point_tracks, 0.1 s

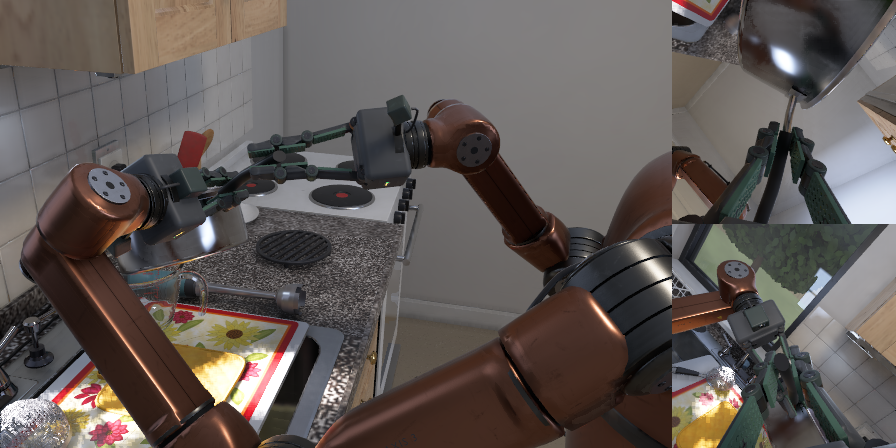R -91 -81 790, -99 12 -10, -13 -97 19, 17. L -150 -50 874, 39 -13 91, -44 -90 6, 16. Camera 1558, 3 -92 -40
0: (356.2, 150.1, 0.802)
1: (265.8, 173.4, 0.787)
2: (262.6, 146.3, 0.794)
10: (176.9, 195.2, 0.764)
11: (223.8, 176.1, 0.875)
12: (234.9, 198.9, 0.873)

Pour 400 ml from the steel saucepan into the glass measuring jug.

0: (353.1, 144.1, 0.800)
1: (262.1, 163.0, 0.787)
2: (260.1, 148.3, 0.791)
10: (170.1, 180.6, 0.759)
11: (219.6, 167.2, 0.870)
12: (226.2, 179.9, 0.869)
